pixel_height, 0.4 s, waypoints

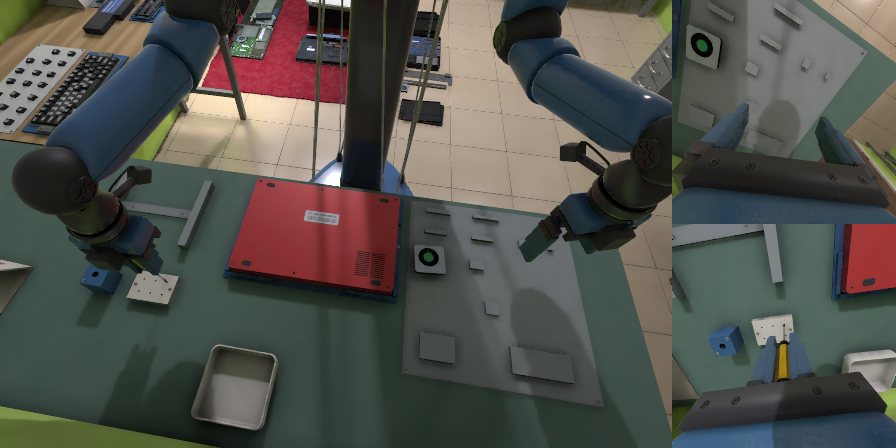R -304 540 244, 0 100 1, 99 0 -11, 18. L 366 498 260, 0 100 0, 99 0 14, 94. Base. Camera 633, 1 86 52, 100 -2 0

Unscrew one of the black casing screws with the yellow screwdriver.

R147264089500500500482 B500500500
